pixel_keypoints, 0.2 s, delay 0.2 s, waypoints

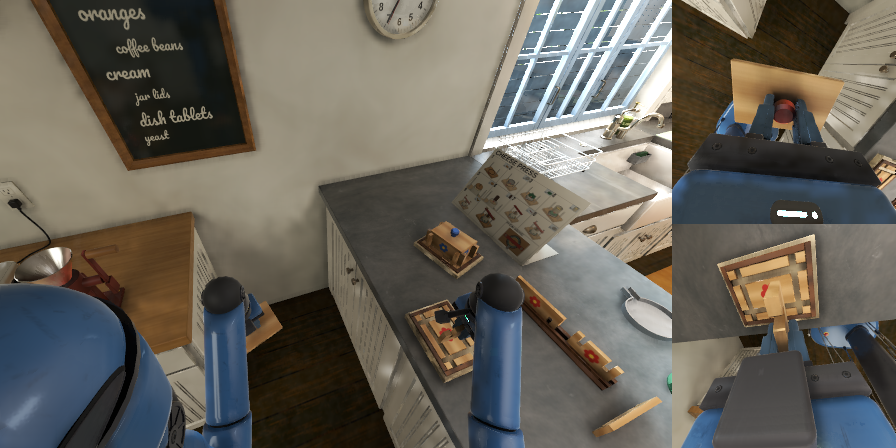R 317 267 704, 4 61 79, 31 74 -59, 15. L -227 269 732, -3 57 82, 79 -48 37, 29. Base. Head 22 42. Camera 833, 0 -74 -67

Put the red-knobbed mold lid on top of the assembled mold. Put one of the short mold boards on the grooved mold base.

R641631500622651494626663507 L401630500416648493409654507 B547511506
